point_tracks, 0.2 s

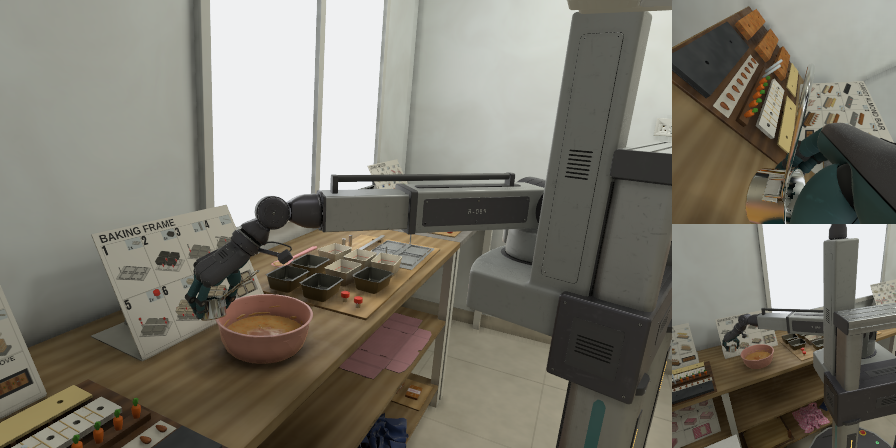R -255 170 944, -28 87 41, -69 12 -71, 45, tips 16 15 122, 24 77 123, 7 75 123, -8 29 65, -17 31 56. Base. Camera 570, 4 -97 -25
0: (220.7, 256.9, 0.894)
1: (224.1, 302.2, 0.967)
2: (195.7, 310.0, 0.920)
3: (0.016, 0.015, 0.122)
4: (0.024, 0.077, 0.123)
5: (0.007, 0.075, 0.123)
6: (-0.008, 0.029, 0.065)
7: (-0.017, 0.031, 0.056)
base: (0.000, 0.000, 0.000)

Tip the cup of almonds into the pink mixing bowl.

0: (216.0, 267.4, 0.870)
1: (211.2, 307.4, 0.948)
2: (188.9, 314.3, 0.911)
3: (0.017, 0.035, 0.118)
4: (0.023, 0.068, 0.122)
5: (0.006, 0.062, 0.120)
6: (-0.009, 0.029, 0.063)
7: (-0.016, 0.031, 0.058)
